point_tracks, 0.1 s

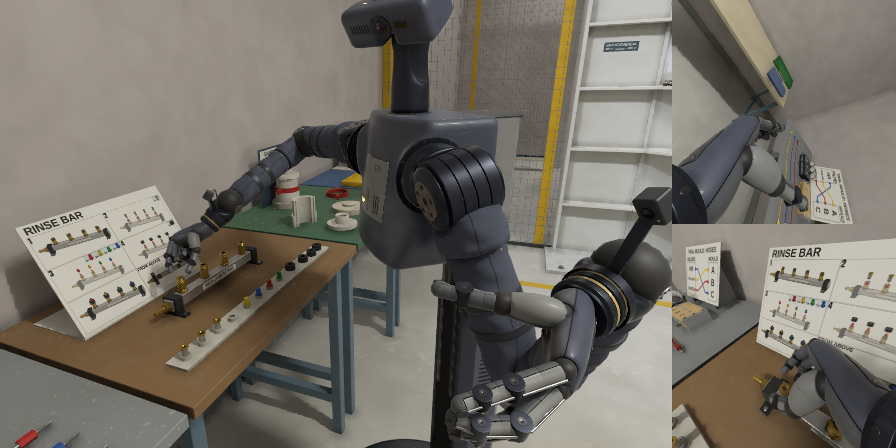R -408 115 1111, -4 93 -37, -99 0 10, 20, tips 15 21 125, 15 69 126, 6 44 68, -10 41 61, -21 40 55. L 98 98 355, -100 -4 4, 6 -63 78, 96, tips 15 12 123, 21 -106 124, 4 -106 125, -13 -107 122, -28 -104 102. Base. Camera 575, -3 -94 -33
0: (185.9, 224.5, 1.155)
1: (185.5, 267.5, 1.109)
2: (170.7, 267.3, 1.113)
3: (0.015, 0.021, 0.125)
4: (0.015, 0.069, 0.126)
5: (0.006, 0.044, 0.068)
6: (-0.010, 0.041, 0.061)
7: (-0.021, 0.040, 0.055)
10: (600.9, 348.2, 0.350)
11: (443.1, 289.2, 0.400)
12: (465.7, 408.5, 0.310)
13: (0.015, 0.012, 0.123)
14: (0.021, -0.106, 0.124)
15: (0.004, -0.106, 0.125)
16: (-0.013, -0.107, 0.122)
17: (-0.028, -0.104, 0.102)
base: (0.000, 0.000, 0.000)

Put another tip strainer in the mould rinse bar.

0: (191.9, 222.7, 1.126)
1: (191.5, 267.7, 1.083)
2: (173.7, 266.8, 1.094)
3: (0.015, 0.016, 0.125)
4: (0.015, 0.077, 0.125)
5: (0.006, 0.044, 0.070)
6: (-0.010, 0.041, 0.064)
7: (-0.021, 0.039, 0.058)
10: (602.0, 348.7, 0.350)
11: (443.9, 289.5, 0.400)
12: (466.7, 409.1, 0.310)
base: (0.000, 0.000, -0.001)
